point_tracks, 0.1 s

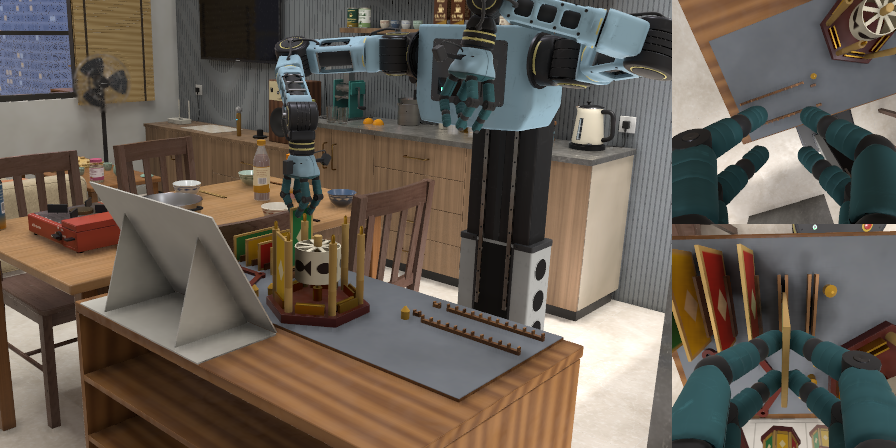R -82 -33 1773, -2 97 26, 72 19 -67, 0, tips 19 -7 131, 19 9 131, -19 8 131, -19 -8 131. L 232 -188 1385, -17 97 18, -45 -24 86, 24, tips 19 20 131, 19 -20 131, -19 -20 131, -19 20 131. Base. Camera 590, 2 -97 -25
0: (300.6, 158.6, 1.742)
1: (297.4, 208.1, 1.780)
2: (303.2, 209.6, 1.766)
3: (0.019, -0.007, 0.131)
4: (0.019, 0.009, 0.131)
5: (-0.019, 0.008, 0.131)
6: (-0.019, -0.008, 0.131)
10: (474.2, 55.5, 1.364)
11: (454.0, 119.7, 1.404)
12: (468.1, 122.5, 1.366)
13: (0.019, 0.020, 0.131)
14: (0.019, -0.020, 0.131)
15: (-0.019, -0.020, 0.131)
16: (-0.019, 0.020, 0.131)
base: (0.000, 0.000, 0.000)

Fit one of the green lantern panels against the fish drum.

0: (303.7, 153.3, 1.731)
1: (301.0, 203.2, 1.769)
2: (306.2, 204.8, 1.754)
3: (0.019, 0.017, 0.116)
4: (0.019, -0.024, 0.107)
5: (-0.019, -0.027, 0.105)
6: (-0.019, 0.028, 0.105)
10: (474.4, 55.4, 1.364)
11: (454.2, 119.7, 1.404)
12: (468.2, 122.5, 1.366)
13: (0.019, 0.019, 0.131)
16: (-0.019, 0.019, 0.131)
